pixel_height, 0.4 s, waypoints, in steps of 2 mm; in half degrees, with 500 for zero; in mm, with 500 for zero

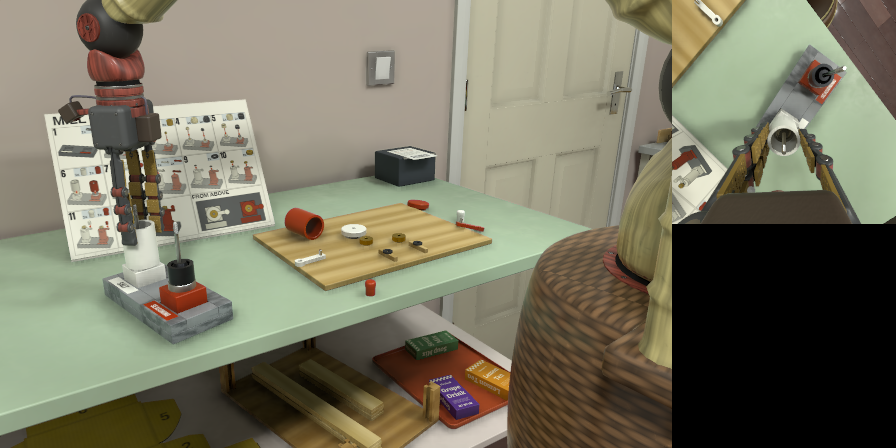R -298 276 794, 0 100 0, -16 0 -99, 46. Camera 1253, -1 33 94, 100 2 0

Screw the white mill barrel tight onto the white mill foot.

R137224489500500500511
